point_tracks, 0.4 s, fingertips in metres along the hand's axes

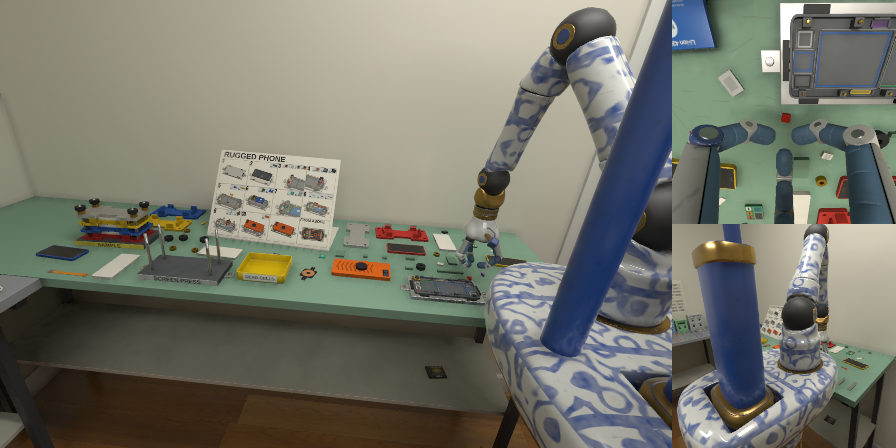R 386 117 933, -5 92 40, -82 -26 51, 20, tips 0 -19 132, 15 9 133, -15 9 132. Base. Camera 504, 5 -92 -40
0: (481.0, 225.5, 0.886)
1: (479.0, 266.6, 0.923)
2: (464.4, 262.0, 0.944)
3 thumb: (0.000, -0.019, 0.132)
4 index: (0.015, 0.009, 0.133)
5 middle: (-0.015, 0.009, 0.132)
base: (0.000, 0.000, 0.000)

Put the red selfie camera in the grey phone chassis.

0: (479.5, 233.5, 0.886)
1: (477.1, 274.7, 0.922)
2: (463.4, 268.8, 0.948)
4 index: (0.015, 0.009, 0.132)
